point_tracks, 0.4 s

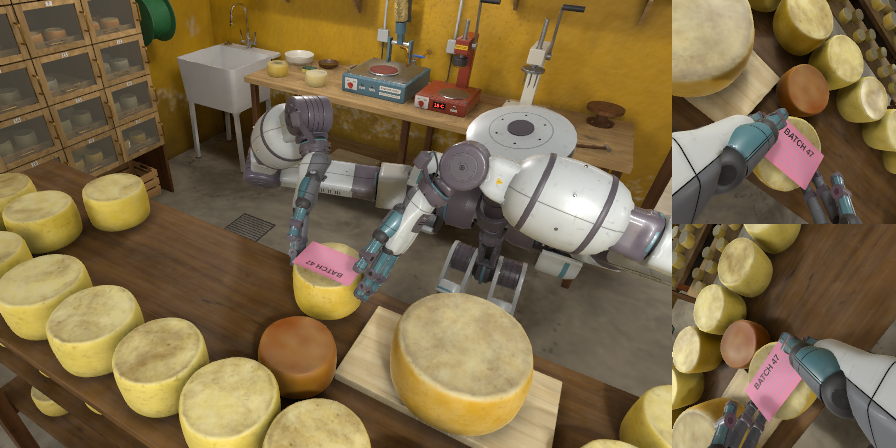R 14 8 887, 68 68 -29, -60 74 31, 37, tips 73 128 92, 37 179 117, 5 191 125. L 29 9 880, -82 -2 57, 2 -100 0, 38, tips 72 -128 92, 37 -181 115, 5 -192 122. Camera 694, 4 -81 -58
0: (302.4, 187.8, 0.921)
1: (350.8, 216.6, 0.878)
2: (333.4, 237.5, 0.896)
3: (0.073, 0.128, 0.092)
4: (0.037, 0.179, 0.117)
5: (0.005, 0.191, 0.125)
10: (404.9, 229.2, 0.812)
11: (349.7, 213.0, 0.880)
12: (349.2, 242.5, 0.880)
13: (0.072, -0.128, 0.092)
14: (0.037, -0.181, 0.115)
15: (0.005, -0.192, 0.122)

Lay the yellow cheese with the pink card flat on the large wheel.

0: (305.1, 190.4, 0.918)
1: (353.7, 218.6, 0.877)
2: (341.8, 234.8, 0.887)
3: (0.072, 0.128, 0.092)
4: (0.040, 0.160, 0.135)
5: (0.010, 0.175, 0.139)
10: (400.7, 229.0, 0.816)
11: (347.5, 212.7, 0.885)
12: (345.5, 233.4, 0.885)
13: (0.073, -0.128, 0.092)
14: (0.041, -0.160, 0.135)
15: (0.010, -0.174, 0.141)
